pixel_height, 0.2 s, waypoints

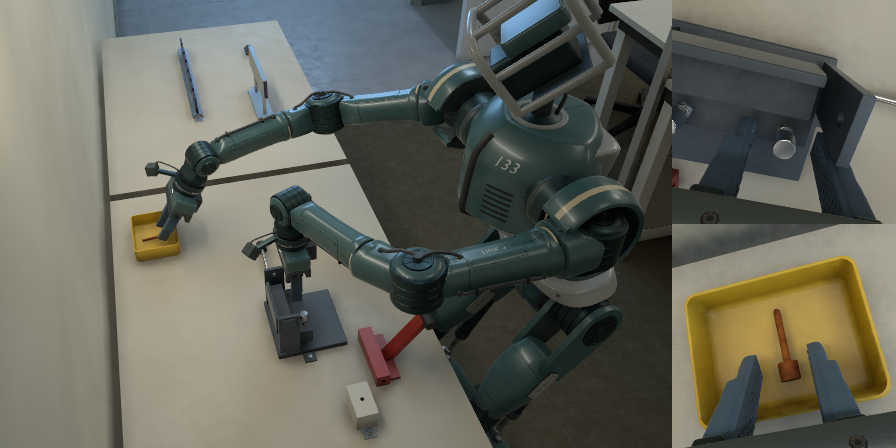R -386 1045 1192, -51 85 -15, -27 0 96, 36. L -74 1000 970, 0 100 0, -27 0 96, 44. Base. Camera 1077, 1 65 76, 100 -1 0

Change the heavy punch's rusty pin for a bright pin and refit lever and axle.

R162226039 L293283083 B500500500
